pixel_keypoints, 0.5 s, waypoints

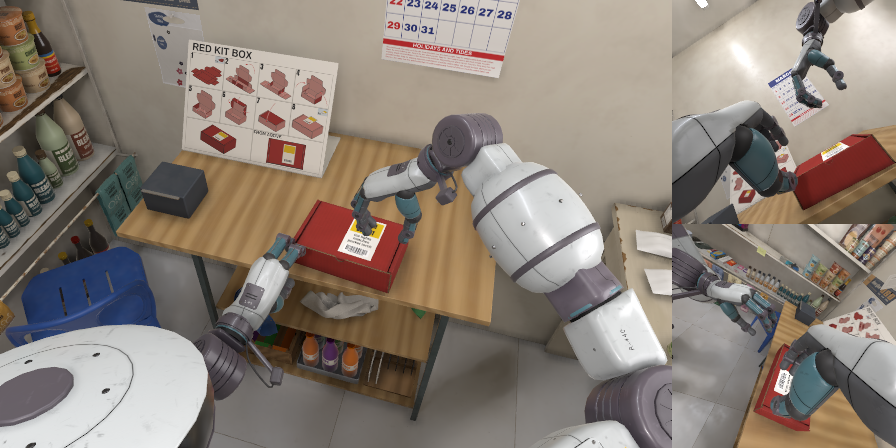R 95 12 949, 3 72 70, -91 -27 31, 50, tips 21 23 153, 30 93 154, 6 93 154. L -87 87 981, 30 -19 93, -22 94 26, 50, tips 21 -23 153, 30 -93 155, 6 -93 155. Base. Camera 1720, 2 -69 -72

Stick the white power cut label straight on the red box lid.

R551434498568516497531500499t500500500i500500500m500500500 L428593496450591497459538495t500500500i500501500m500501500 B500500500
